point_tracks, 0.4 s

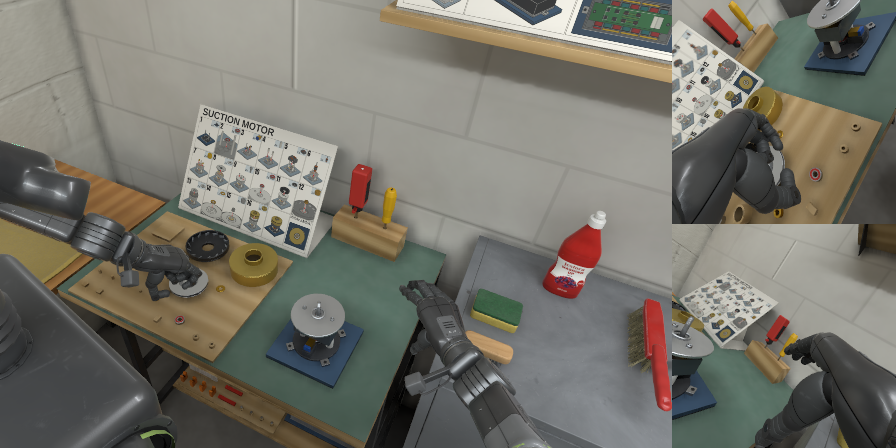R 145 184 910, -28 18 94, -11 -98 15, 96, tips 15 -12 123, 21 106 124, 4 106 125, -13 107 122, -28 104 102. L -338 146 995, -6 76 64, -82 33 -47, 14, tips 17 -26 106, 18 -66 106, 6 -43 73, -10 -40 65, -21 -39 59. Base. Camera 868, 7 -76 -64
0: (440.0, 318.6, 0.797)
1: (413.9, 348.3, 0.901)
2: (405.7, 287.8, 0.919)
3: (0.015, -0.012, 0.123)
4: (0.021, 0.106, 0.124)
5: (0.004, 0.106, 0.125)
6: (-0.013, 0.107, 0.122)
7: (-0.028, 0.104, 0.102)
10: (166.3, 250.9, 0.917)
11: (167.9, 295.0, 0.987)
12: (183.7, 288.7, 1.003)
13: (0.017, -0.026, 0.106)
14: (0.018, -0.066, 0.106)
15: (0.006, -0.043, 0.073)
16: (-0.010, -0.040, 0.065)
17: (-0.021, -0.039, 0.059)
base: (0.000, 0.000, 0.000)

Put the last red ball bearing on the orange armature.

0: (440.3, 318.5, 0.798)
1: (414.1, 348.2, 0.902)
2: (406.0, 287.8, 0.920)
10: (166.4, 270.9, 0.948)
11: (167.0, 312.7, 1.016)
12: (184.2, 305.6, 1.034)
13: (0.017, -0.023, 0.107)
14: (0.017, -0.070, 0.107)
15: (0.006, -0.043, 0.074)
16: (-0.010, -0.041, 0.066)
17: (-0.021, -0.039, 0.060)
base: (0.000, 0.000, 0.001)
